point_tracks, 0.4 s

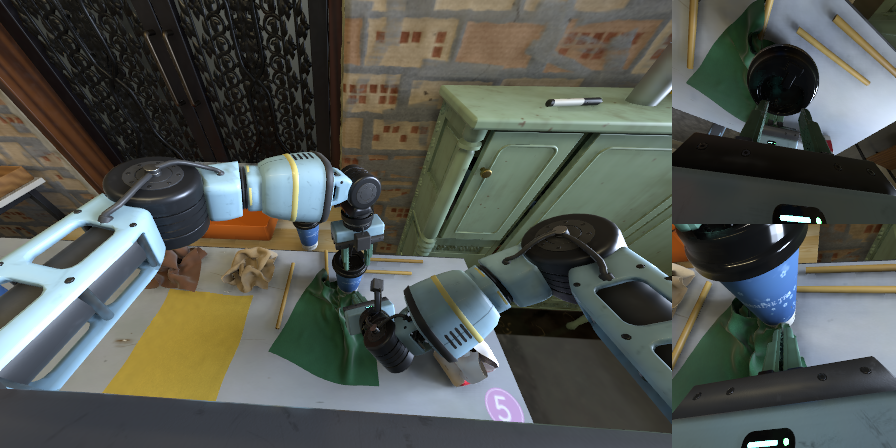R 59 205 616, -18 -8 98, 97 -18 17, 2. L 51 95 561, 4 81 58, 97 -18 18, 44. Base. Head 3 45. Camera 629, 0 -71 -71
0: (371.4, 319.2, 0.499)
1: (352.7, 298.5, 0.615)
2: (360.4, 296.6, 0.618)
10: (356.2, 221.9, 0.491)
11: (367.6, 258.4, 0.566)
12: (343.3, 263.7, 0.555)
base: (0.000, 0.000, 0.000)
head: (0.054, 0.786)

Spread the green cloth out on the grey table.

0: (371.4, 319.0, 0.499)
1: (353.1, 298.3, 0.615)
2: (360.1, 296.5, 0.619)
10: (351.7, 219.7, 0.489)
11: (363.5, 256.7, 0.565)
12: (339.1, 261.9, 0.553)
